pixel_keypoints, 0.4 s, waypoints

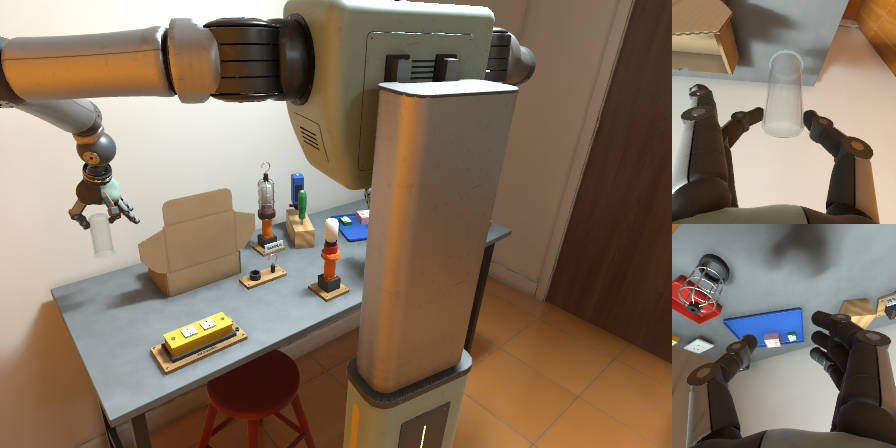R 149 -70 1413, -15 63 76, -97 6 -25, 60, tips 0 -39 145, 23 38 146, 0 38 147, -23 38 147. L -597 -8 1130, -33 67 66, -75 24 -61, 40, tips 0 29 145, 23 -83 144, 0 -28 146, -23 -83 144. Camera 1518, 5 -90 -43

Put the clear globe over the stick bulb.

R555425500559464501532466499t500499500i500500500m500500500r500500500 L282371404277435423298432409t500484496i500495496m500523493r500495496
